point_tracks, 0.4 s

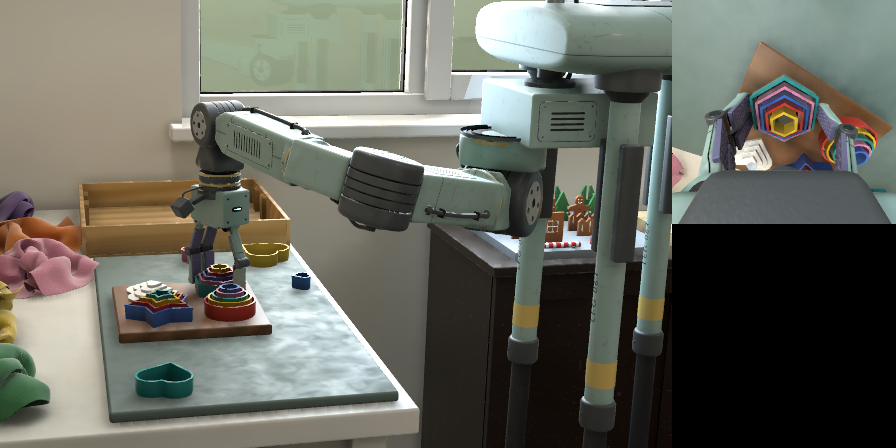R -181 87 1687, -2 97 24, 69 18 -70, 82. Base. Camera 547, 2 -97 -24
0: (218.9, 203.7, 1.659)
1: (199.4, 271.5, 1.723)
2: (239.7, 285.9, 1.652)
base: (0.000, 0.000, 0.000)

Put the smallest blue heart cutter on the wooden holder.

0: (218.9, 197.8, 1.657)
1: (199.2, 265.7, 1.721)
2: (239.9, 280.1, 1.649)
